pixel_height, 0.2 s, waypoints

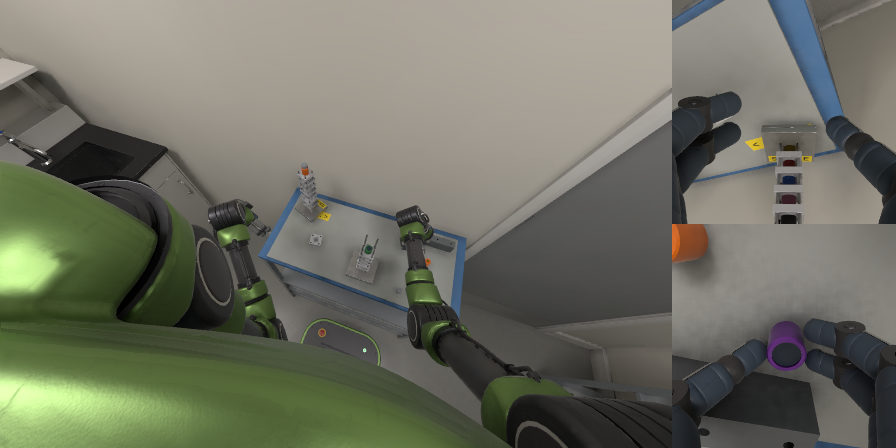R 320 875 385, -1 100 -1, -100 -1 1, 25, tips 0 -20 143, 12 22 145, -12 22 145. L -283 727 412, 24 95 19, -64 0 77, 58, tips 0 38 145, 12 -37 146, -12 -37 147. Base. Camera 910, 0 87 49, 100 0 0

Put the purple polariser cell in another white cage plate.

R410245034500500500505t500494503i500504502m500504502 L259222183500500500501t500500500i500500500m500500500 B500500500
